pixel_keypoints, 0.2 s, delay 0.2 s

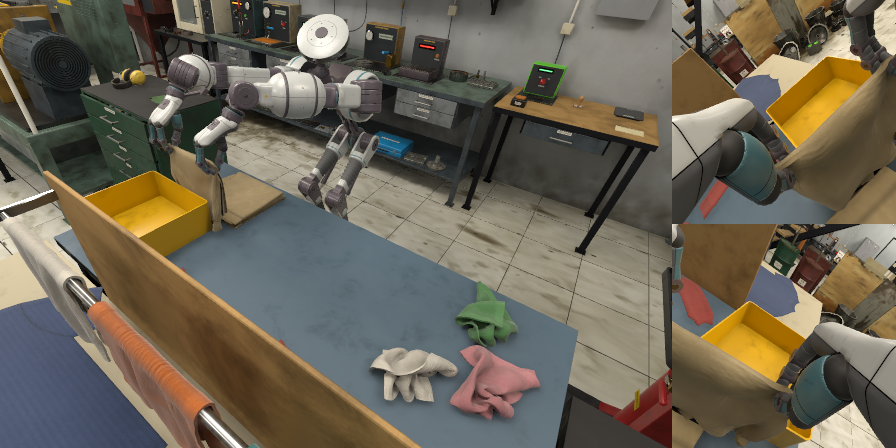R -583 -274 1238, -6 81 58, -56 46 -69, 1, tips 23 51 151, 29 73 154, 6 71 154. L -399 -187 1144, -7 80 60, 77 -34 54, 3, tips 24 -49 151, 29 -73 155, 6 -71 153. Base. Camera 825, 5 -79 -61

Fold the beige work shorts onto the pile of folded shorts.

R325334494335384492332385498t501520492i500482493m500493497 L371363495379413493375415498t500477491i500520492m500506497 B500500500
